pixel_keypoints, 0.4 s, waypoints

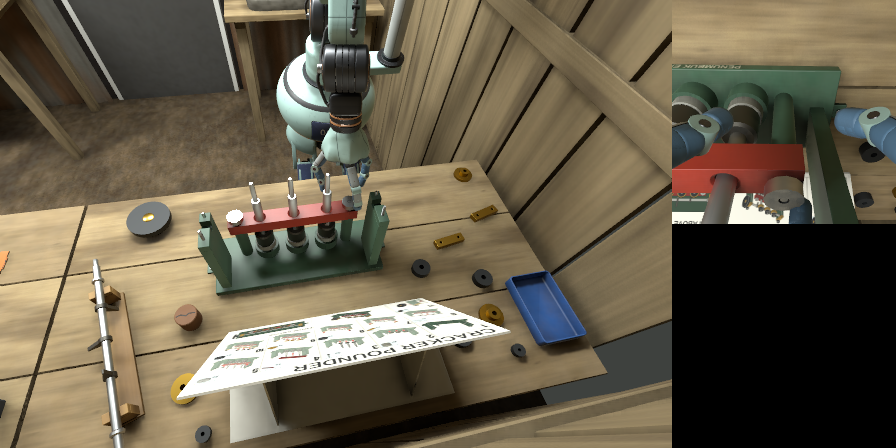R 20 -74 706, 1 73 68, 95 20 -23, 85, tips 0 -48 147, 41 24 146, -39 39 146. Base. Camera 685, 4 -57 -82

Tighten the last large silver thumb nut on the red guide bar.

R506386474486454476528467477t500500500i500500500m500479501 B500500499
